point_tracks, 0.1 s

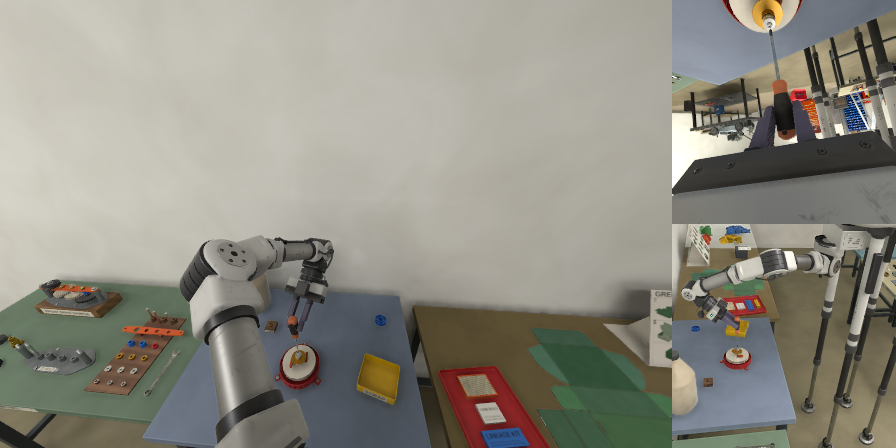R -113 277 616, -29 89 -36, 94 18 -30, 25. Base. Camera 747, 0 -87 -49
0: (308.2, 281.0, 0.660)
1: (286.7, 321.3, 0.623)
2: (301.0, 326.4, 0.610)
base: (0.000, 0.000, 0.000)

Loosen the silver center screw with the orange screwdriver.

0: (308.3, 281.8, 0.661)
1: (290.7, 323.4, 0.621)
2: (297.2, 325.7, 0.615)
